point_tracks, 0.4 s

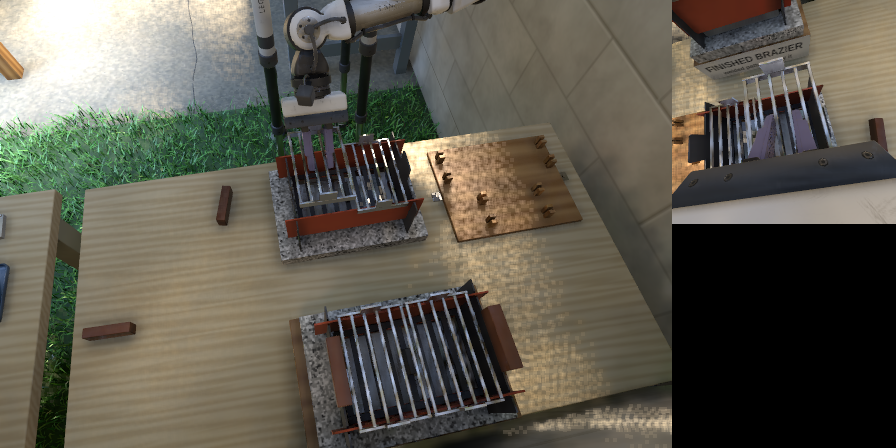R -29 -116 747, 10 90 43, -98 16 -11, 24. Base. Camera 824, 3 -43 -90
0: (311.8, 94.9, 0.695)
1: (331.0, 159.5, 0.749)
2: (307.9, 162.8, 0.745)
base: (0.000, 0.000, 0.000)

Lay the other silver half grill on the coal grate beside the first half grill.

0: (310.2, 101.5, 0.711)
1: (322.9, 165.2, 0.764)
2: (312.5, 166.6, 0.762)
